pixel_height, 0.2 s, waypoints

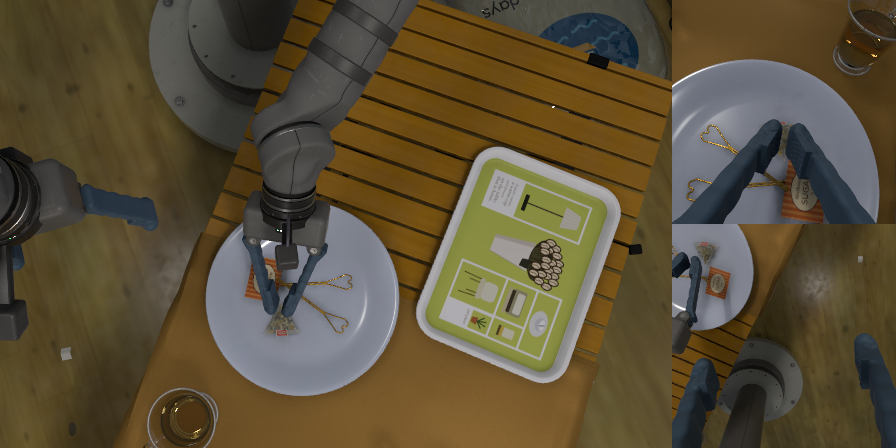R -260 648 99, 0 100 0, -96 0 -29, 124. L -77 881 40, -11 72 -69, -99 1 16, 6. Camera 959, 0 99 16, 100 0 0

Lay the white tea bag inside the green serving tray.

R079232311 L279302074501499500524
